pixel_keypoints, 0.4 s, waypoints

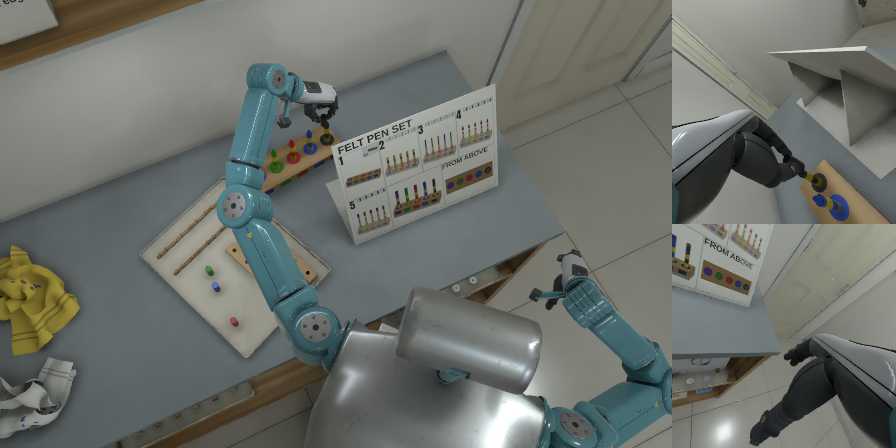R 498 130 1295, -1 38 93, 39 -85 35, 96, tips 15 -12 123, 21 106 124, 4 106 125. L -31 -261 1398, 6 37 93, -92 37 -9, 2, tips 16 -34 124, 16 -59 125, 6 -45 63. Base. Camera 1384, 0 -38 -93

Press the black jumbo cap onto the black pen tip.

R739560500711619500724551500 L486289513486333513492329512t502484495i502516494m500501501 B500500500
